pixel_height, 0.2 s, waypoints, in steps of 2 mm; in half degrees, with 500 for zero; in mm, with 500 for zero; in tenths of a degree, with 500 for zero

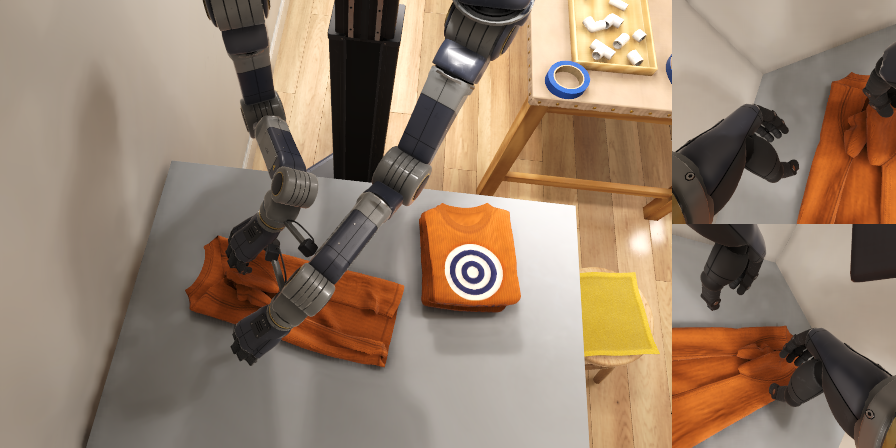R -175 1002 336, 1 100 1, -87 1 -49, 45, tips 15 17 124, 21 77 125, 4 77 126, -12 77 122, -27 80 109. L -162 1003 181, 1 100 1, 90 -1 44, 46, tips 15 -17 124, 21 -77 125, 4 -77 125, -12 -77 122, -28 -79 109. Base. Camera 1890, -1 92 39, 100 1 0

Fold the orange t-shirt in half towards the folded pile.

R258260444500500500501t500500500i500500500m500500500r500500500l500500500 L260333443501500499500t500500500i500500500m500501499r500500500l500500500 B504504455
